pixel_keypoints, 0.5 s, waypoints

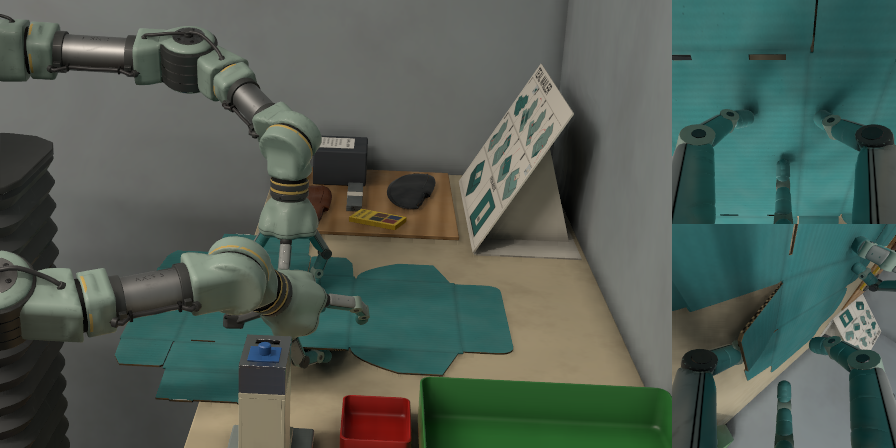R -4 141 1537, 50 33 80, 33 -93 17, 66, tips 0 -42 147, 35 21 147, -35 21 147. L -78 98 1765, -4 94 33, 89 -12 44, 76, tips 0 46 147, 41 -23 146, -39 -24 146. Base. Camera 707, 3 -94 -34

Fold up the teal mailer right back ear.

R452615500489692500509610500t500502499i500500500m500500500 L451501504476600504424614505t500499501i496499502m494504501 B500500500
